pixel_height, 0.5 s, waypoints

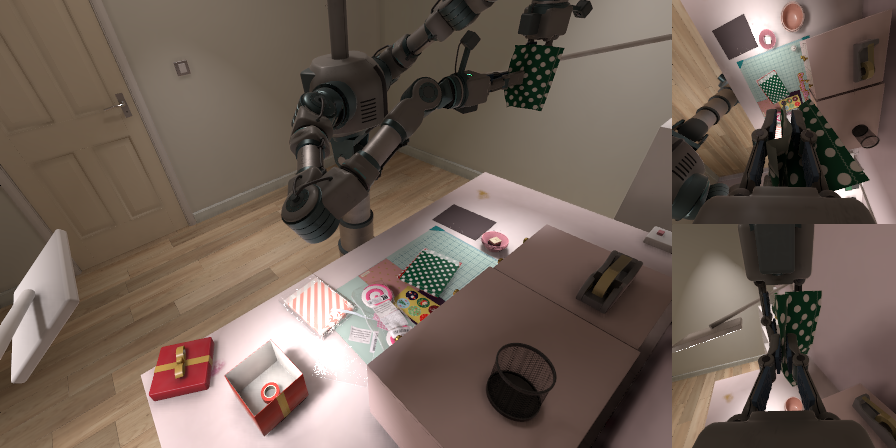R 358 213 755, 95 -3 30, 30 0 -95, 5. L 405 225 772, 0 100 0, 30 0 -96, 18. Base. Camera 817, -5 60 80, 100 9 0

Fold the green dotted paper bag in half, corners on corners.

R506082594500501500503 L530078592501500500500 B500500500
